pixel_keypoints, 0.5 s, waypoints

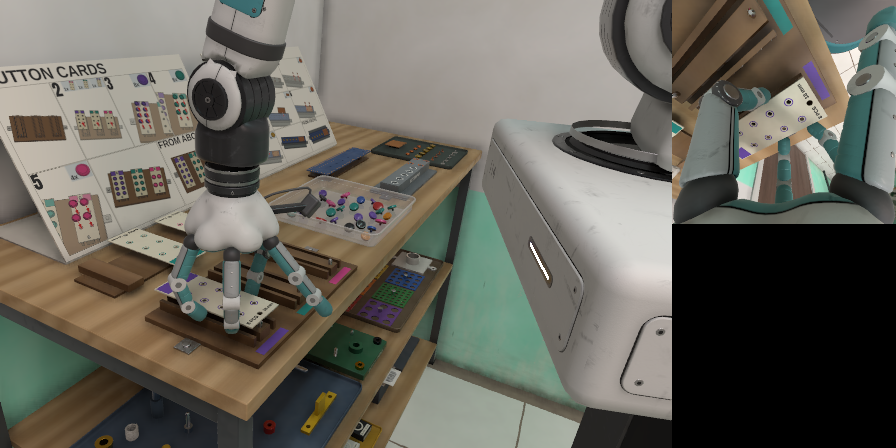R -128 96 609, -8 91 40, -44 33 -84, 63, tips 0 -39 147, 109 -35 133, 23 32 147, -23 32 147, -109 -35 133. Base. Camera 393, 8 -91 -41

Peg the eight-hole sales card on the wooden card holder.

R397491507413605496380643518t500503499i500500500m499499499r501498499l500500500
